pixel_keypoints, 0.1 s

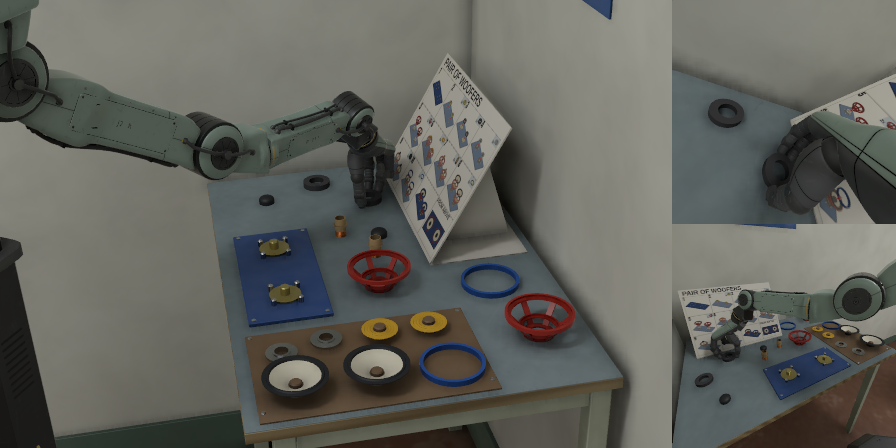R 68 -67 2181, 5 88 47, 38 -46 81, 51, tips 20 21 149, 31 91 150, 8 91 149, -13 49 72. Base. Camera 999, -5 -88 -48

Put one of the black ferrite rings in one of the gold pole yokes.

R529372499526458502535441497t501513498i500494499m500493498r500501497 B500500500
